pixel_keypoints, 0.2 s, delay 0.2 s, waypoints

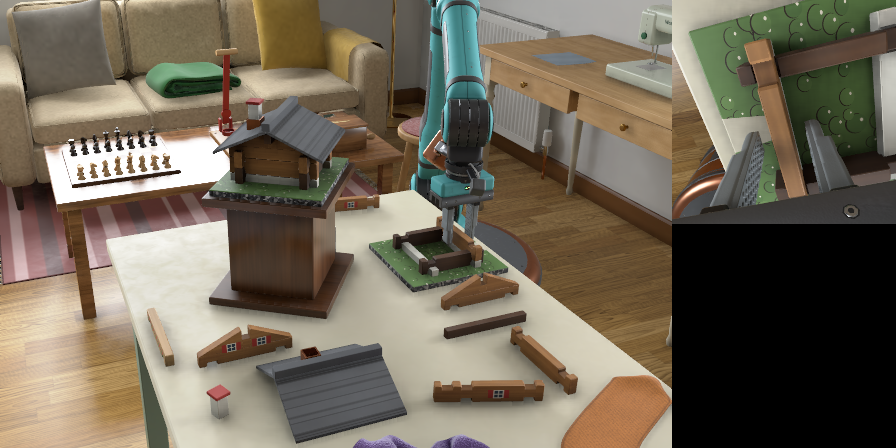R 235 20 1534, 0 91 42, -93 16 -34, 36. Base. Camera 713, 0 -91 -42

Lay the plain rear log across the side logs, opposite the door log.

R634404465642490466616497466 B500500500
